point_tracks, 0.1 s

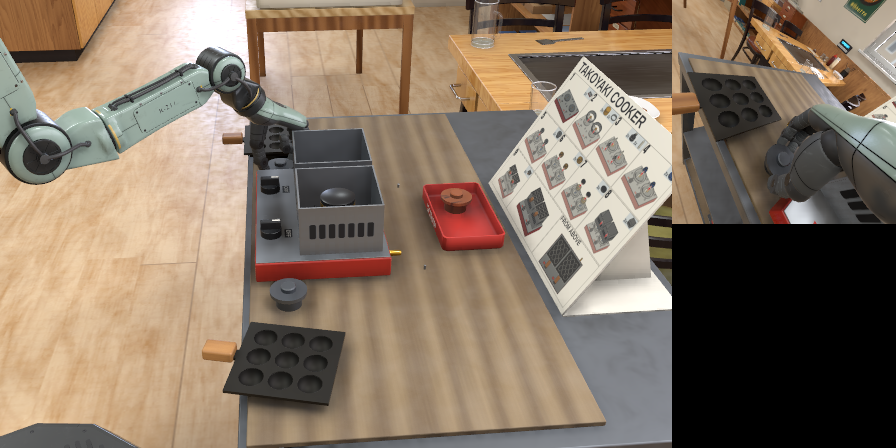R -113 -123 1471, 0 84 54, 82 -31 49, 49, tips 19 22 148, 31 90 150, 8 90 150, -13 50 71. Camera 719, 0 -85 -53
0: (276.5, 106.9, 1.407)
1: (264.6, 166.8, 1.454)
2: (293.6, 157.5, 1.488)
3: (0.019, 0.022, 0.148)
4: (0.031, 0.090, 0.150)
5: (0.008, 0.090, 0.150)
6: (-0.013, 0.050, 0.071)

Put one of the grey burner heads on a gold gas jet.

0: (276.3, 102.1, 1.402)
1: (267.5, 161.4, 1.453)
2: (290.5, 154.1, 1.479)
3: (0.022, 0.054, 0.140)
4: (0.029, 0.073, 0.147)
5: (0.008, 0.074, 0.146)
6: (-0.013, 0.050, 0.069)
